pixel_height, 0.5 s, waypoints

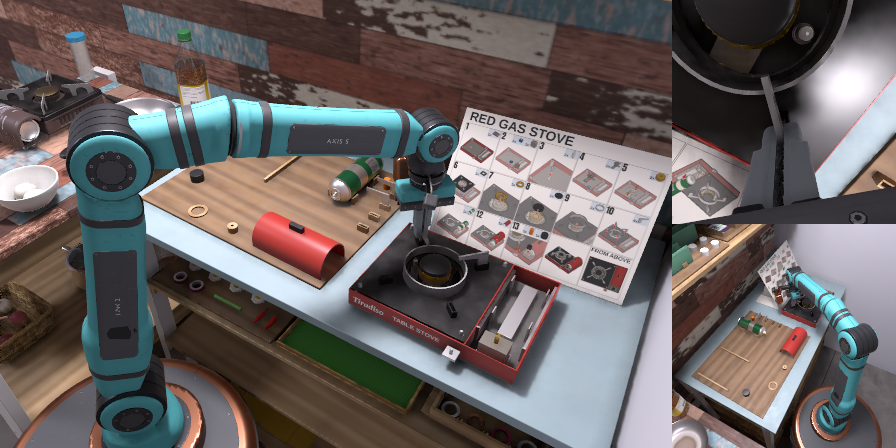R 174 739 876, 1 100 -4, -98 0 -19, 3. Camera 830, 0 64 77, 100 0 0

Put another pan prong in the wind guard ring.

R420230089500500500515
